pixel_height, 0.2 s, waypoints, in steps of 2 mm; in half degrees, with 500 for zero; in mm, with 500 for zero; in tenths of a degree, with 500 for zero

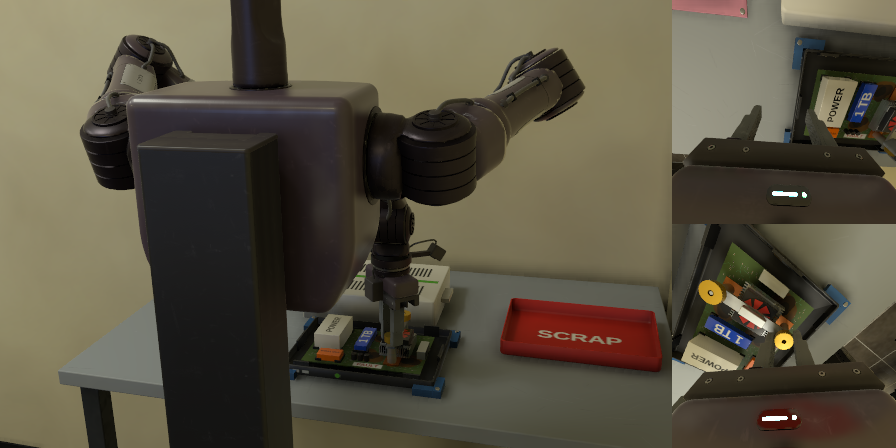R 81 588 1210, 0 100 0, 42 0 -91, 25. L -110 564 1341, 0 100 0, 96 0 -29, 64. Base. Camera 1503, -1 30 95, 100 3 0

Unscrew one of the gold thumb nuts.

R391334458500446500495 L286296469 B500500500
